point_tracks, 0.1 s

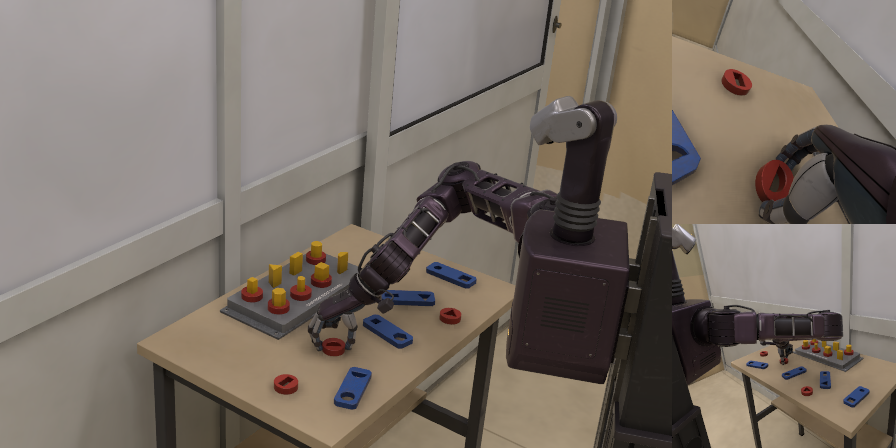R -5 230 1871, -5 89 45, -100 -5 -1, 41, tips 12 11 105, 20 65 106, 5 64 106, -8 34 55, -18 32 50. Base. Camera 1051, 5 -89 -44
0: (335.3, 289.0, 1.818)
1: (348.0, 343.7, 1.872)
2: (316.4, 342.2, 1.871)
3: (0.012, 0.011, 0.105)
4: (0.020, 0.065, 0.106)
5: (0.005, 0.064, 0.106)
6: (-0.008, 0.034, 0.055)
7: (-0.018, 0.032, 0.050)
base: (0.000, 0.000, 0.000)

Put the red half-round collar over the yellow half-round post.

0: (335.7, 282.3, 1.816)
1: (344.0, 337.0, 1.870)
2: (321.2, 336.1, 1.869)
3: (0.013, 0.027, 0.102)
4: (0.019, 0.059, 0.105)
5: (0.005, 0.058, 0.104)
6: (-0.008, 0.034, 0.052)
7: (-0.017, 0.032, 0.048)
